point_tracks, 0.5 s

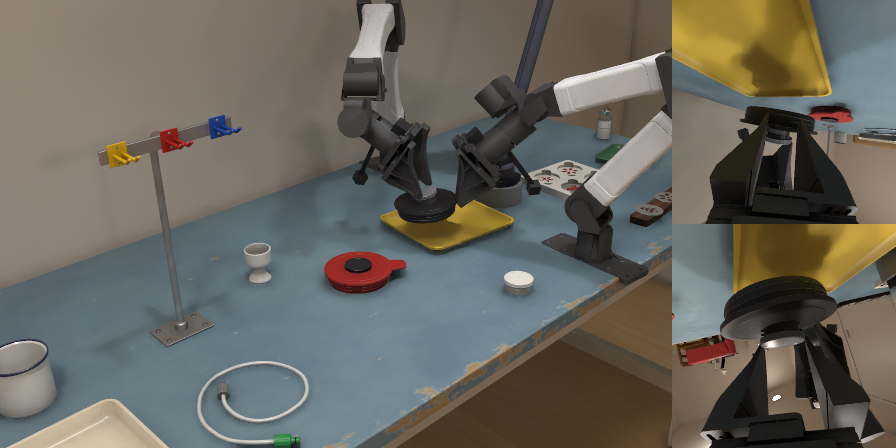R 168 -71 1485, 79 60 -7, 45 -50 74, 49. L 248 -51 1492, -72 61 32, -3 44 -90, 36. Camera 1489, -5 -90 -43
0: (371.8, 150.1, 1.493)
1: (414.1, 195.0, 1.459)
2: (426.9, 178.8, 1.510)
10: (509.8, 158.1, 1.453)
11: (463.0, 203.2, 1.466)
12: (459.6, 191.6, 1.517)

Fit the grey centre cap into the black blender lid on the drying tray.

0: (378.8, 150.4, 1.496)
1: (417.5, 198.4, 1.468)
2: (428.5, 186.5, 1.514)
10: (509.7, 158.0, 1.453)
11: (462.7, 202.0, 1.472)
12: (459.9, 192.5, 1.513)
